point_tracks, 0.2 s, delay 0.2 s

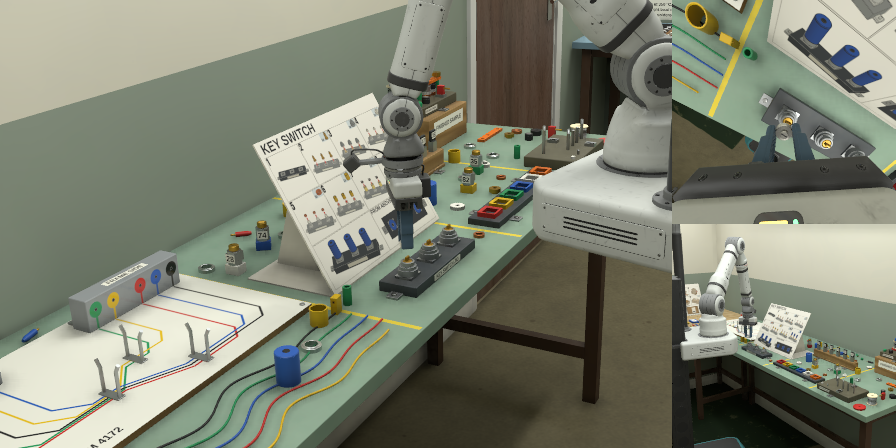R 122 26 1587, 7 93 35, -8 -35 93, 23. Base. Camera 683, -6 -93 -35
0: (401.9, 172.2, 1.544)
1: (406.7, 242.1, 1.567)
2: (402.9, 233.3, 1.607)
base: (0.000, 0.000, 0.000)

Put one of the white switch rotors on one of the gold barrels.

0: (402.4, 170.8, 1.549)
1: (407.5, 239.6, 1.575)
2: (403.1, 232.7, 1.608)
